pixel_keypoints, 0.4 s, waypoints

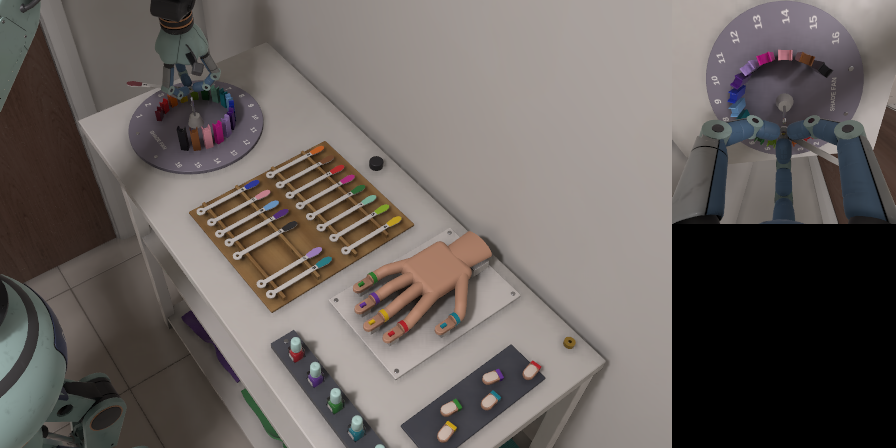R -282 -259 1429, 0 63 78, -100 -4 3, 10, tips 0 -14 132, 11 6 133, -11 6 133. Base. Camera 1829, 0 -64 -77

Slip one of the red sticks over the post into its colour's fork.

R343228504360304503350303503t500502498i496498498m504499497 B500500500
